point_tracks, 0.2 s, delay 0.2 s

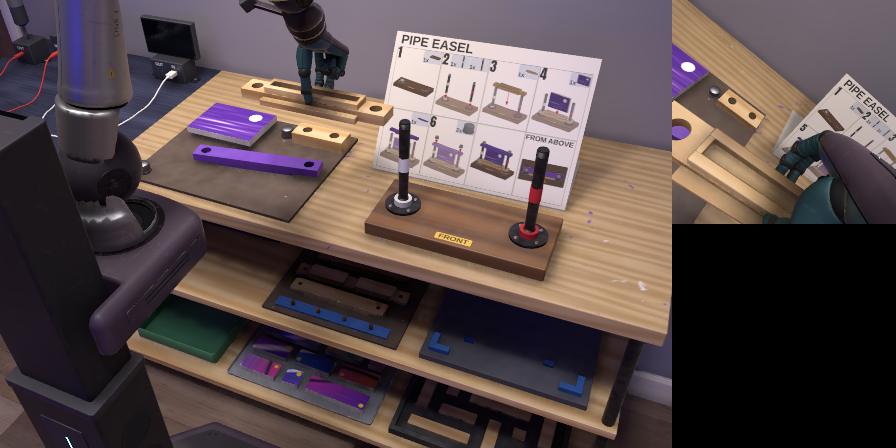R -38 -244 1235, -3 86 50, 44 -44 78, 37, tips 15 20 124, 23 72 125, 6 72 125, -10 43 56, -22 42 51. Base. Camera 847, -4 -78 -63
0: (315.6, 26.3, 1.175)
1: (307.3, 96.1, 1.213)
2: (321.5, 87.4, 1.257)
3: (0.015, 0.020, 0.124)
4: (0.023, 0.072, 0.125)
5: (0.006, 0.072, 0.125)
6: (-0.010, 0.043, 0.056)
7: (-0.022, 0.042, 0.051)
base: (0.000, 0.000, 0.000)

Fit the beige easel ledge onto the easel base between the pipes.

0: (378.6, 28.9, 1.136)
1: (369.7, 99.7, 1.179)
2: (378.9, 93.0, 1.212)
3: (0.017, 0.049, 0.115)
4: (0.022, 0.057, 0.121)
5: (0.005, 0.058, 0.120)
7: (-0.021, 0.041, 0.051)
